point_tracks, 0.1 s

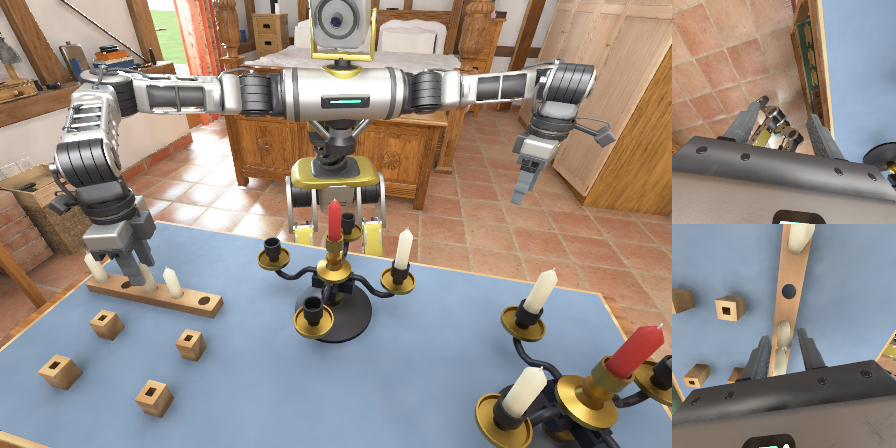R -348 82 563, -1 81 59, -13 -59 80, 38. L 391 -69 653, -1 81 59, -67 43 -60, 67. Base. Camera 488, 1 -81 -59
0: (114.0, 213.4, 0.492)
1: (135.0, 280.4, 0.540)
2: (146.7, 257.7, 0.586)
10: (546.0, 133.8, 0.583)
11: (515.8, 197.9, 0.627)
12: (528.7, 182.7, 0.680)
base: (0.000, 0.000, 0.000)

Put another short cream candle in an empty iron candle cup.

0: (119.5, 223.8, 0.504)
1: (138.8, 288.7, 0.551)
2: (150.3, 265.9, 0.597)
10: (545.9, 133.7, 0.583)
11: (515.7, 197.8, 0.627)
12: (528.6, 182.5, 0.680)
